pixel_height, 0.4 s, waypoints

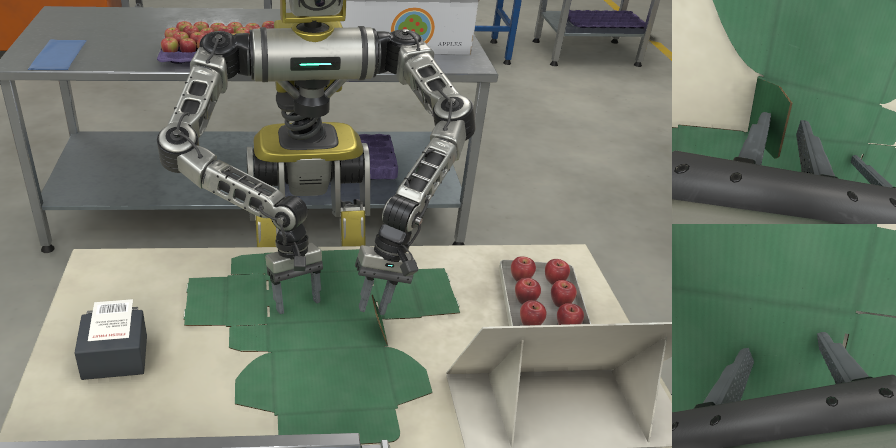R -51 1046 1213, 10 98 -20, -90 0 -44, 75. L 106 992 1143, -22 95 -24, -96 -25 -10, 32. Base. Camera 1062, 2 57 82, 100 -3 0

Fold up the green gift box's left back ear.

R296306001501499500501 L382305071501500495500 B499500500
